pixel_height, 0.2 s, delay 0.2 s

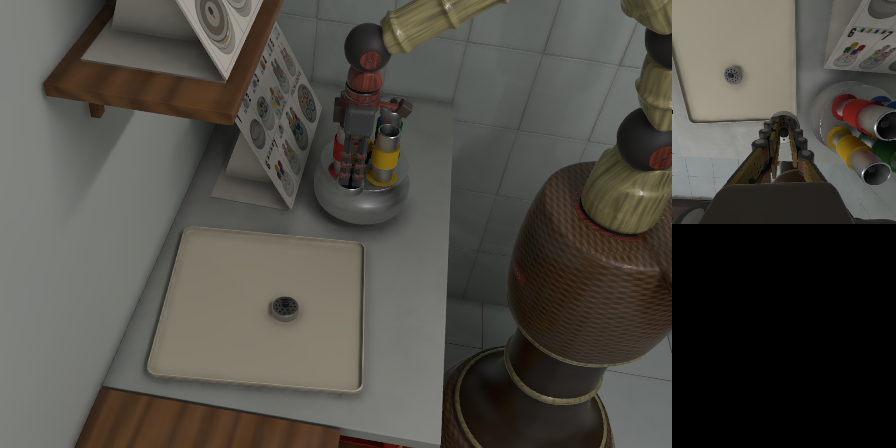R 116 921 1105, 0 100 0, 4 0 100, 13. Camera 1168, 6 69 72, 100 -9 0

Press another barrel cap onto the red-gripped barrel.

R351125301500501499487
